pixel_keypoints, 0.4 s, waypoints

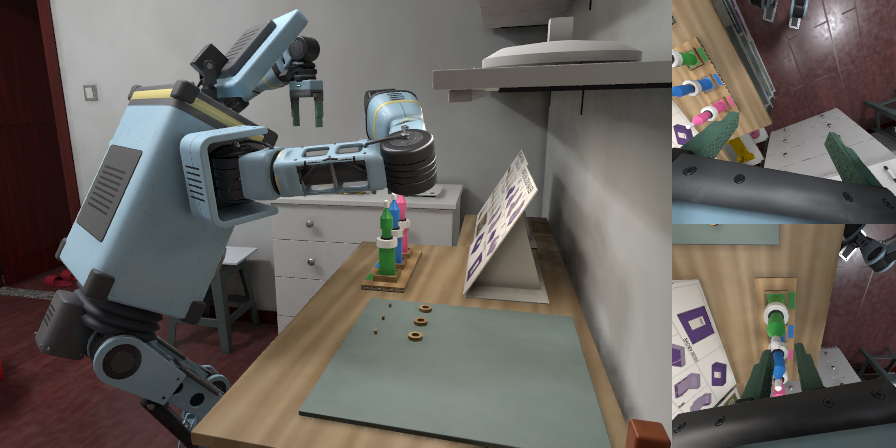R 114 -88 1278, 4 90 44, -100 1 8, 28. L -86 -302 1532, 3 97 24, -60 -17 78, 110. Base. Camera 476, -3 -97 -24

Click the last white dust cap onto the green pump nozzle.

R512363491530435490498435492 L469285500 B500500500
